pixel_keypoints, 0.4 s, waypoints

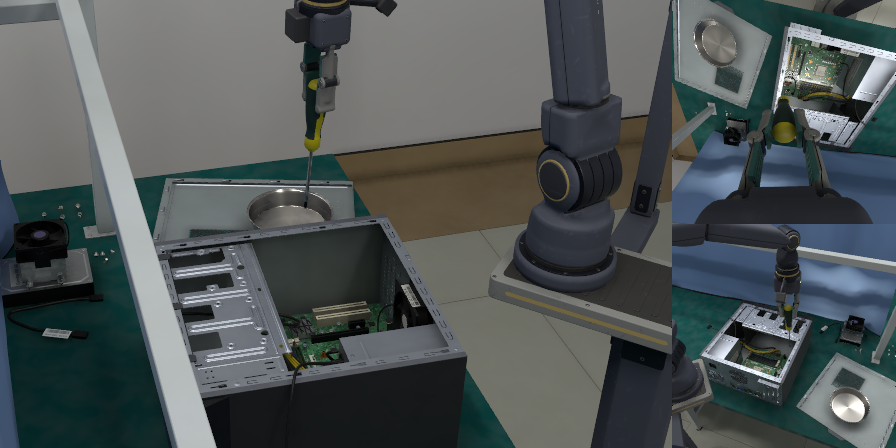R -23 -174 1517, -5 83 56, 48 51 -71, 25. Camera 1068, 3 -84 -54

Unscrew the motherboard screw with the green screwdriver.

R490184552486293546482303558
